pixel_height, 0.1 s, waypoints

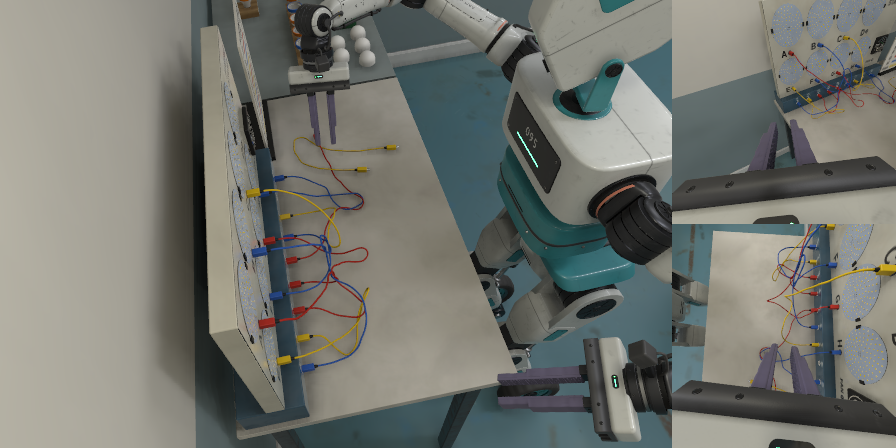R -87 806 831, 1 94 -34, -100 -1 -5, 24. L 203 781 235, -86 50 14, 16 0 99, 24. Base. Camera 1087, -6 81 59, 100 8 0

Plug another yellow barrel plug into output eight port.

R335135245501469499500 L507390306500501500500 B500500500
